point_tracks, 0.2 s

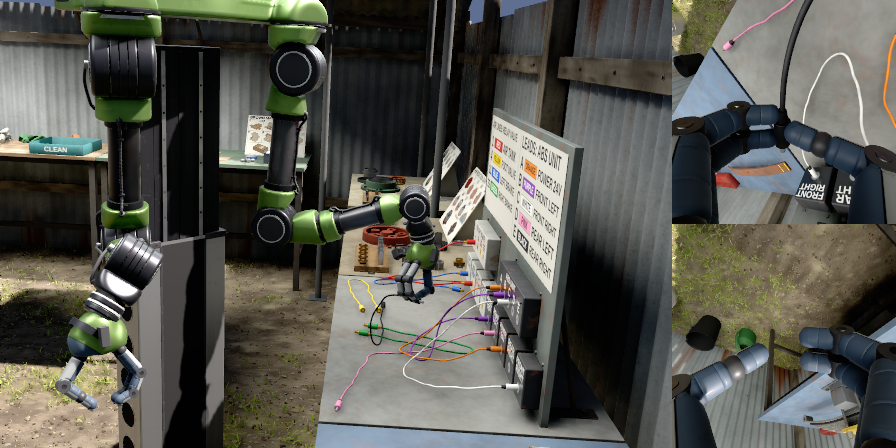R -368 292 1142, 10 99 2, 83 -10 55, 25, tips 0 -21 130, 12 20 131, -12 20 131. L 181 185 1692, -23 95 -22, 64 31 70, 4, tips 0 9 125, 12 -12 130, -12 -12 130. Base. Camera 766, 5 -97 -24
0: (96.3, 331.3, 1.140)
1: (90.4, 409.1, 1.130)
2: (118.5, 402.5, 1.155)
3: (0.000, -0.021, 0.130)
4: (0.012, 0.020, 0.131)
5: (-0.012, 0.020, 0.131)
10: (421.8, 252.6, 1.718)
11: (414.5, 302.4, 1.700)
12: (408.8, 300.0, 1.684)
13: (0.000, 0.009, 0.125)
14: (0.012, -0.012, 0.130)
15: (-0.012, -0.012, 0.130)
base: (0.000, 0.000, 0.000)

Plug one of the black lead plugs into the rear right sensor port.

0: (96.3, 331.4, 1.140)
1: (90.5, 409.2, 1.130)
2: (118.4, 402.6, 1.155)
4: (0.012, 0.021, 0.130)
5: (-0.012, 0.021, 0.131)
10: (437.4, 269.9, 1.657)
11: (430.4, 321.7, 1.645)
12: (426.1, 320.5, 1.630)
13: (0.000, -0.004, 0.116)
14: (0.012, 0.002, 0.122)
15: (-0.012, 0.002, 0.122)
